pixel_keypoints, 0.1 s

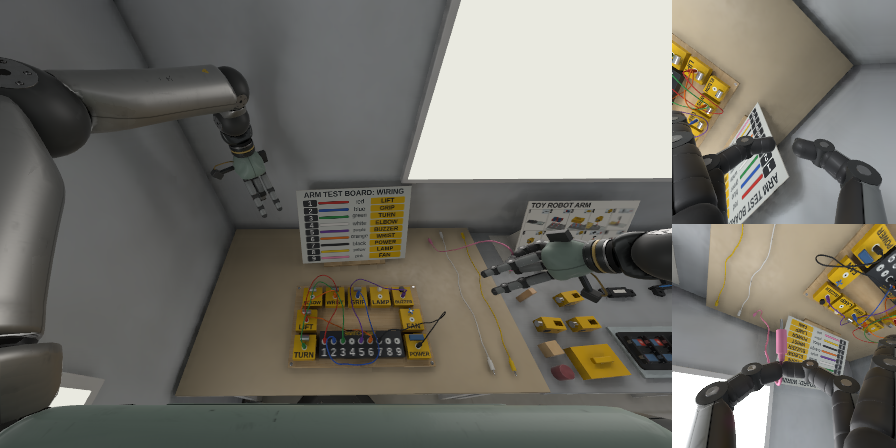R 427 82 546, -28 16 95, -80 50 -33, 0, tips 0 -10 129, 23 103 129, 0 4 131, -23 103 129. L -239 -92 694, 1 65 76, -57 -62 54, 16, tips 0 18 129, 23 -103 129, 0 -16 131, -23 -103 129. Base. Head 0 49. Camera 803, 0 -66 -75

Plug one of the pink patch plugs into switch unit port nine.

R718538533661537526657544526t500508495i500503497m500488492r500503497 L411404500421451496424458504t500501500i500500500m500500500r500500500 B500500500 E501500
